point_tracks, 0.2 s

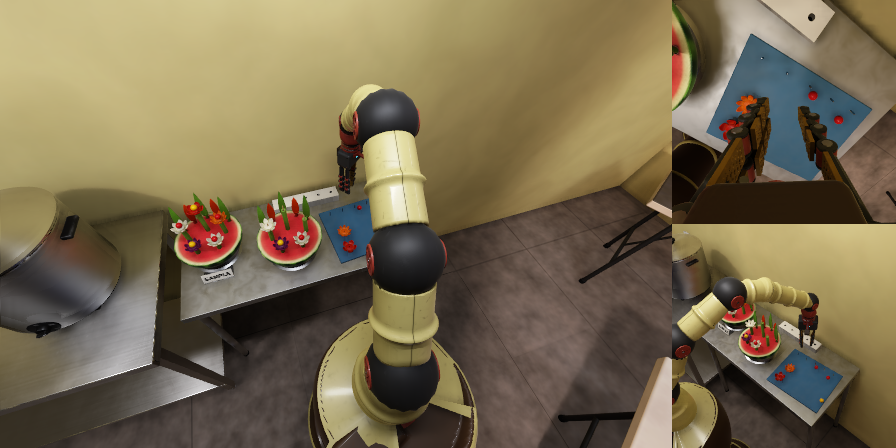R 48 -154 1081, -1 60 80, 58 -65 49, 34. Camera 983, 0 -59 -81
0: (348.8, 159.6, 0.984)
1: (343.4, 187.7, 1.067)
2: (351.1, 179.6, 1.094)

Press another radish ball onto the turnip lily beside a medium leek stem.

0: (356.3, 165.2, 1.030)
1: (351.3, 191.8, 1.113)
2: (357.4, 183.4, 1.140)
